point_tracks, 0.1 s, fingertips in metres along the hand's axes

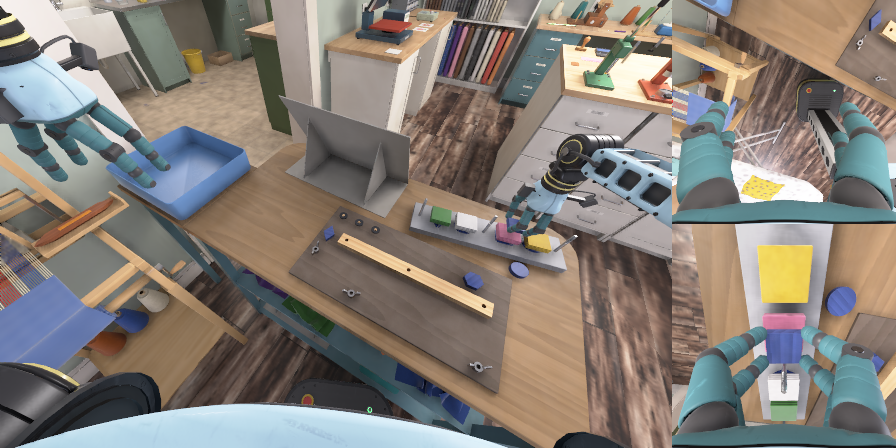R 487 -2 621, 0 62 78, -34 73 -59, 34, tips 19 -25 130, 19 25 131, -19 25 131, -19 -25 131. L -325 -80 333, 0 62 78, 99 8 -7, 112, tips 19 66 131, 19 -66 131, -19 -66 131, -19 66 131. Base. Camera 574, 0 -62 -78
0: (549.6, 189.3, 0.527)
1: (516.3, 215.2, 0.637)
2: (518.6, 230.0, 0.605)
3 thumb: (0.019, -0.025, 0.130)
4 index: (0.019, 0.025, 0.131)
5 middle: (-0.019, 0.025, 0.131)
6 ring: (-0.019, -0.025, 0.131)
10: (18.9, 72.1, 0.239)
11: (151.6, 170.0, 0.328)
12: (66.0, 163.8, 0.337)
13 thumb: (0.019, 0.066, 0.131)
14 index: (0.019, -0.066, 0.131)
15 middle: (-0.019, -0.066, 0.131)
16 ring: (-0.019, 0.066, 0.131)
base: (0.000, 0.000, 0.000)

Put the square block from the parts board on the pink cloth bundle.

0: (545.7, 193.8, 0.536)
1: (514.1, 220.3, 0.642)
2: (515.5, 230.9, 0.619)
3 thumb: (0.019, -0.012, 0.126)
4 index: (0.019, 0.003, 0.123)
5 middle: (-0.019, 0.004, 0.124)
6 ring: (-0.019, -0.004, 0.124)
10: (18.9, 72.2, 0.239)
11: (151.7, 170.0, 0.328)
12: (66.1, 163.9, 0.337)
